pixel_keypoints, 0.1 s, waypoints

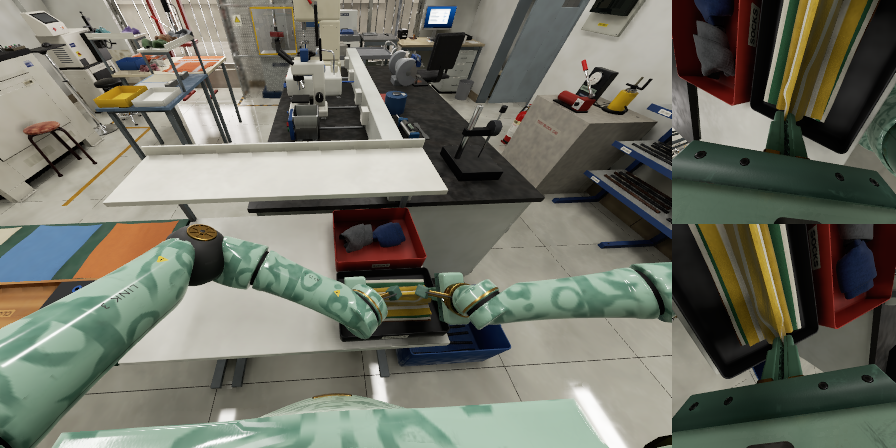R 266 191 619, -4 20 98, -4 -98 20, 3. L 46 198 611, 0 20 98, 5 98 -20, 3. Base. Head -3 48. Camera 686, 0 -67 -74

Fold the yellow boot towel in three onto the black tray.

R617595506595602501593584506 L519601506516607501515589506 B500500500 E499500
